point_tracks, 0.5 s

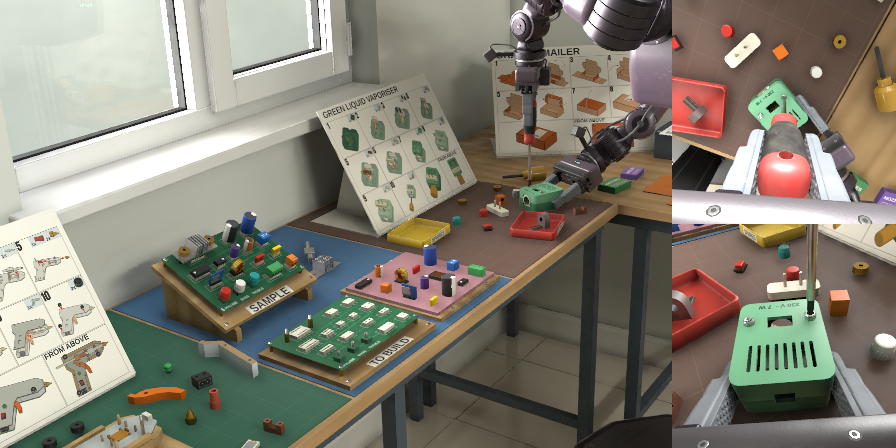R 486 -59 2100, -78 60 -18, -42 -29 86, 66. L 432 -237 2043, 7 93 35, 33 -35 87, 31. Base. Camera 1478, -6 -93 -36
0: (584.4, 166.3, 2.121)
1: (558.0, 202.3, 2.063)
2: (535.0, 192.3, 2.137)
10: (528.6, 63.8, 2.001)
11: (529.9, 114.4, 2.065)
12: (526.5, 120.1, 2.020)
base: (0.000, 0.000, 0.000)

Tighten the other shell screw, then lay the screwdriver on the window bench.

0: (584.3, 166.2, 2.121)
1: (556.6, 201.6, 2.067)
2: (536.2, 192.7, 2.132)
10: (529.1, 64.8, 2.004)
11: (537.4, 117.3, 2.048)
12: (519.3, 119.0, 2.044)
